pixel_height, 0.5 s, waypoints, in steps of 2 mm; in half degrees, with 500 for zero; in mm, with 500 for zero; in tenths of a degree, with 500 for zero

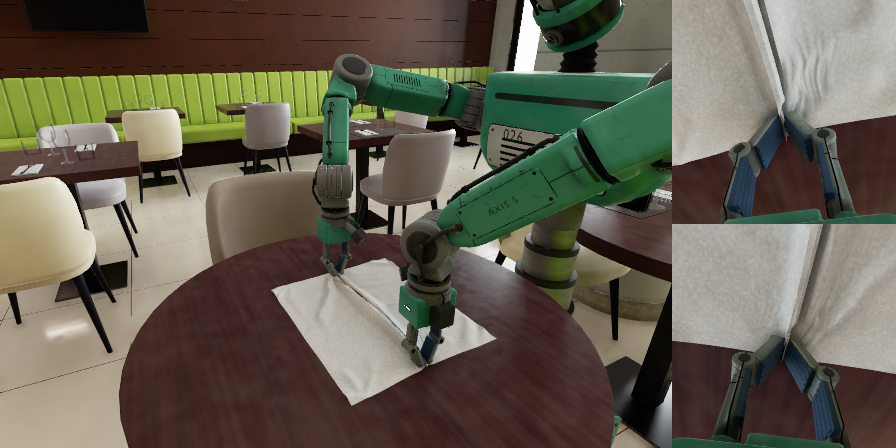R -5 458 815, 0 100 0, -90 0 -44, 4. L 137 458 519, 0 100 0, 90 0 43, 4. Base. Camera 1219, 0 38 92, 100 1 0

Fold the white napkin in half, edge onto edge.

R335270380500500500502 L421357380500500500501 B500500500
